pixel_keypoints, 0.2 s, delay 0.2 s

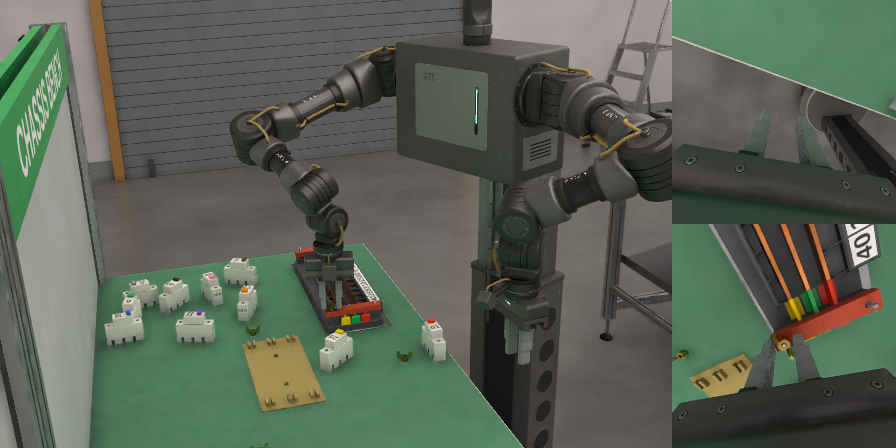R -11 183 1855, 4 93 35, 100 -4 -1, 24. L 333 235 1470, 4 93 35, -36 -32 88, 31. Base. Camera 895, -4 -93 -35

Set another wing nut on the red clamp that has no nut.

R490518492481592491503589492 L682601500 B500500500
